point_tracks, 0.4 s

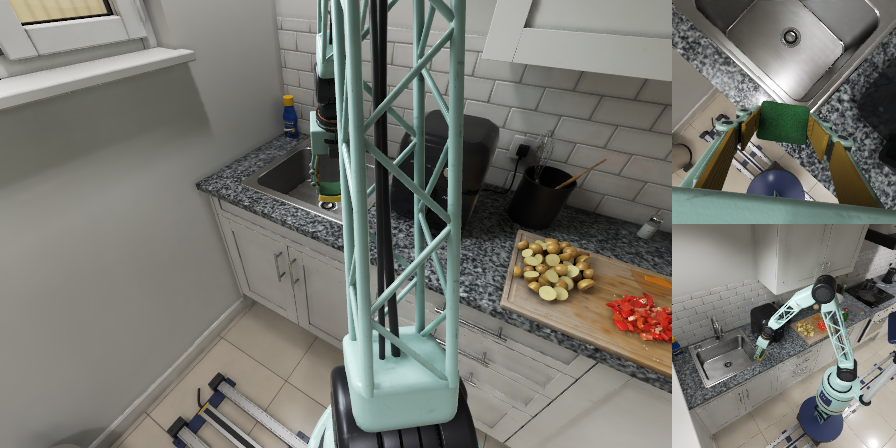R -9 -120 954, -2 56 83, 100 -4 5, 79. Base. Camera 1605, 0 -76 -65
0: (332.6, 155.4, 0.855)
1: (316.0, 184.9, 0.952)
2: (348.1, 183.7, 0.957)
base: (0.000, 0.000, 0.000)

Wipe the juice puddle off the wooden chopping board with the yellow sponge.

0: (332.2, 155.4, 0.856)
1: (316.0, 185.0, 0.953)
2: (347.7, 183.7, 0.958)
base: (-0.019, 0.000, 0.000)
